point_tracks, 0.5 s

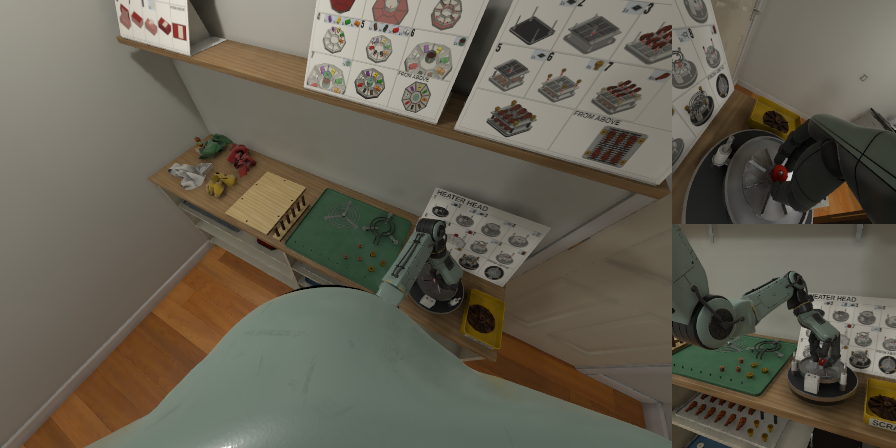R 401 210 868, 0 56 83, 69 60 -41, 24, tips 17 33 149, 31 76 150, 8 76 150, -14 52 68. Base. Camera 1807, 0 -56 -83
0: (451.9, 264.6, 0.769)
1: (433.6, 273.3, 0.877)
2: (443.5, 281.2, 0.859)
3: (0.017, 0.033, 0.149)
4: (0.031, 0.076, 0.150)
5: (0.008, 0.076, 0.150)
6: (-0.014, 0.052, 0.068)
base: (0.000, 0.000, 0.000)

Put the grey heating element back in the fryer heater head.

0: (456.4, 248.9, 0.724)
1: (435.0, 261.8, 0.829)
2: (448.7, 269.9, 0.810)
3: (0.019, 0.030, 0.149)
4: (0.031, 0.082, 0.150)
5: (0.008, 0.081, 0.150)
6: (-0.014, 0.049, 0.079)
